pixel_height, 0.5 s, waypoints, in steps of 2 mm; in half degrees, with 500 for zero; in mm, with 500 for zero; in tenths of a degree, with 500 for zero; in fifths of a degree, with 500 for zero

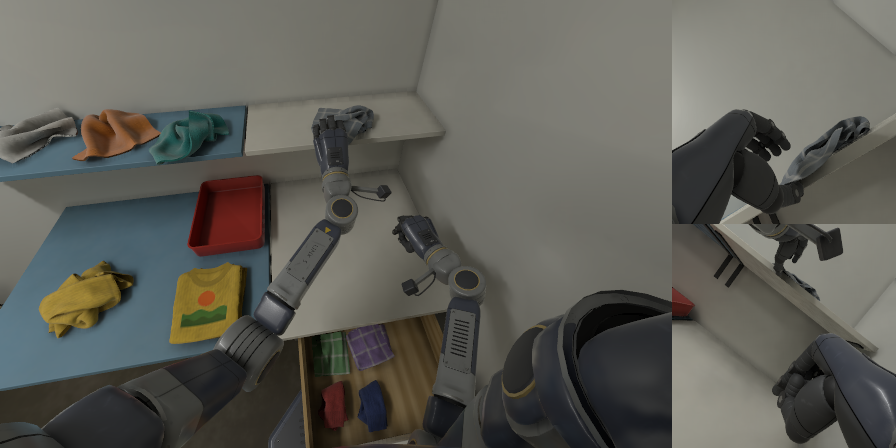R 163 563 410, -25 76 61, -29 -65 70, 0, tips 21 44 80, 18 45 123, 6 43 74, -10 41 66, -22 38 60. L -4 382 573, -11 38 92, 4 93 -38, 42, tips 15 -18 125, 21 -75 125, 4 -76 126, -13 -75 122, -27 -78 109. Base. Head -10 52. Camera 1491, 0 79 61, 100 0 0

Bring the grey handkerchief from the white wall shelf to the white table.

R395231464500499500500t500501500i500502500m500500500r500500500l500501500 L334137554500501500489t500494500i500505500m500506500r500506500l500504500 B500500500
